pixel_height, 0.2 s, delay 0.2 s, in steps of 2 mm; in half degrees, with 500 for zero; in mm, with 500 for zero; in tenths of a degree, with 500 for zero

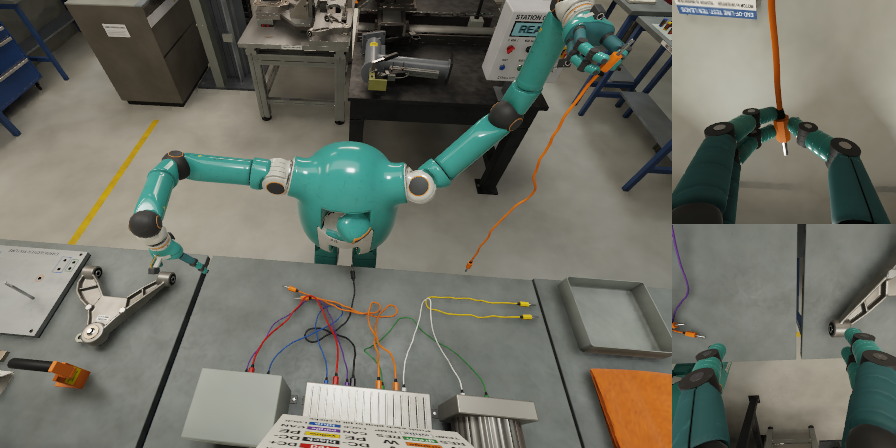R -487 896 495, -1 100 1, -100 -1 7, 126, tips 0 -75 146, 12 74 147, -12 74 147. L 503 308 602, -9 8 -99, 100 1 -9, 9, tips 0 11 145, 12 -15 146, -12 -15 147. Base. Camera 1972, 0 80 60, 100 0 0

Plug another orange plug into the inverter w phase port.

Rt500500500i500500500m500500500 L606062832500500500491t500479489i500516493m500519492 B500500500
